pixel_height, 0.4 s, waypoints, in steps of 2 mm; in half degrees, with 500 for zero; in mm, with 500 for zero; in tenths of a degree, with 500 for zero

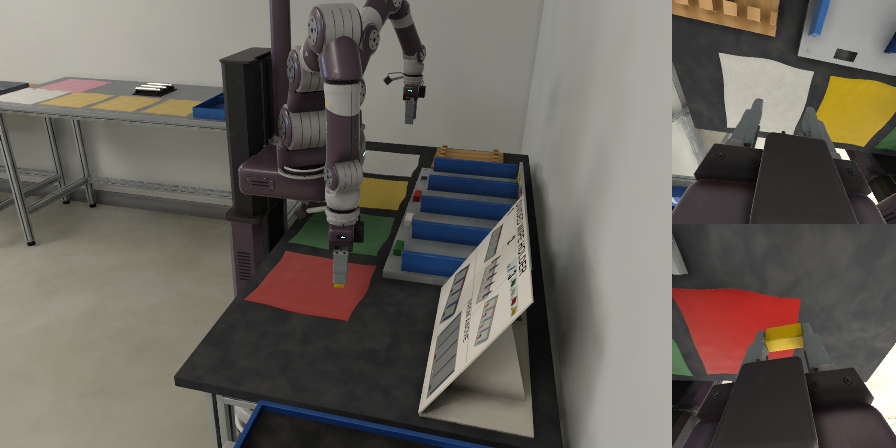R 14 622 1048, -1 100 0, -5 0 -100, 49. L 268 533 1963, 0 100 1, -26 1 -96, 58. Base. Camera 1567, 0 44 90, 100 0 0

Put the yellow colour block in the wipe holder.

R398254475500524500490 L410117517500500500500 B500500500
